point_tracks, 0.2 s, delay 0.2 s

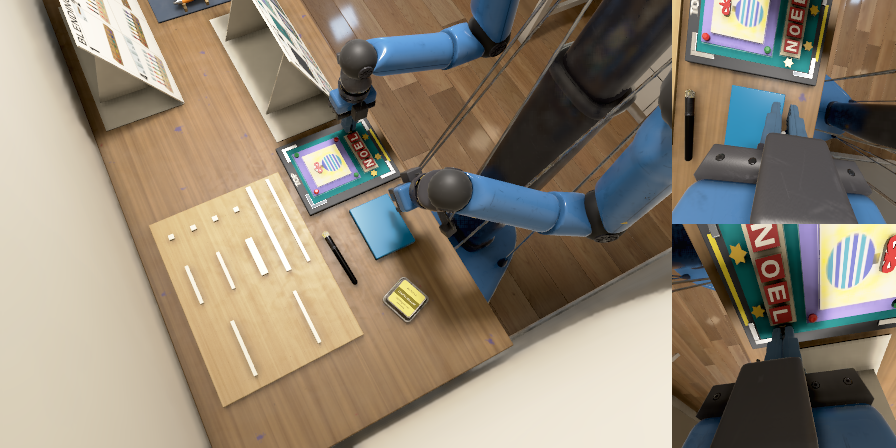R 30 -238 1175, -6 38 92, -89 39 -22, 5. L 135 -68 1061, -27 -5 96, 89 -40 23, 12. Base. Camera 1022, 6 -39 -92
0: (352.3, 91.4, 1.065)
1: (352.2, 121.3, 1.178)
2: (343.0, 125.0, 1.172)
10: (422.2, 190.4, 0.946)
11: (404.0, 188.5, 1.065)
12: (391.2, 194.2, 1.057)
base: (0.000, 0.000, 0.000)

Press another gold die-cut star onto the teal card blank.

0: (352.0, 93.7, 1.071)
1: (352.5, 123.0, 1.185)
2: (342.4, 127.0, 1.179)
